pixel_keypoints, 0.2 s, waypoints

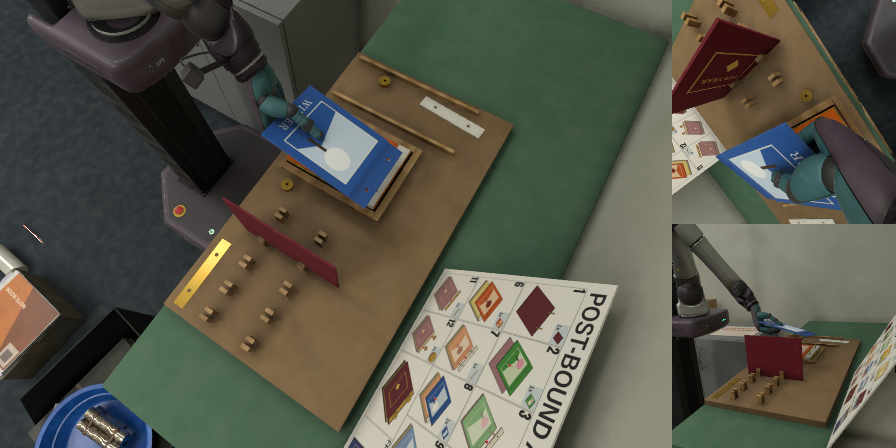R -37 -146 634, 89 45 3, -27 48 83, 1, tips 16 38 124, 20 54 125, 4 54 125, -12 52 121, -27 52 109. Base. Camera 702, -4 -34 -94

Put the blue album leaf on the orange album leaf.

R432314573492354576491362570t501510497i500494498m500498499r500500500l500500500 B500500500
